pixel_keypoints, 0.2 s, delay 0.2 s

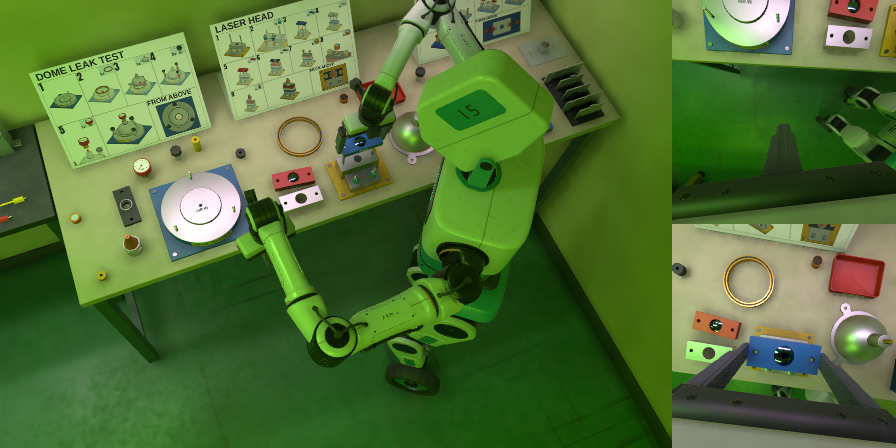R 68 -229 1771, -12 27 96, 92 -32 20, 120. L -164 89 1561, -5 42 91, 83 -48 27, 0. Base. Camera 2506, 5 -42 -91

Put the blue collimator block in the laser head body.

R529356513503392513542373511 L430523500437548501428556499 B500500500
